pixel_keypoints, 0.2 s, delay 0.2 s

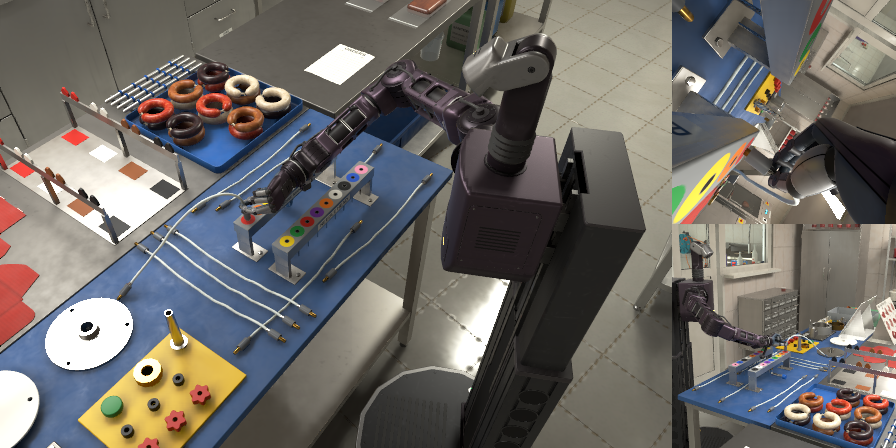R -204 -40 1314, -97 22 9, 10 72 -68, 0, tips 13 32 105, 21 44 106, 7 42 106, -9 36 47, -18 35 43. Base. Camera 1077, 0 -68 -73

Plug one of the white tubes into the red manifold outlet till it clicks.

R461462513411476514411485514t502520492i496489496m497491495r500500500l500500500 B500500500
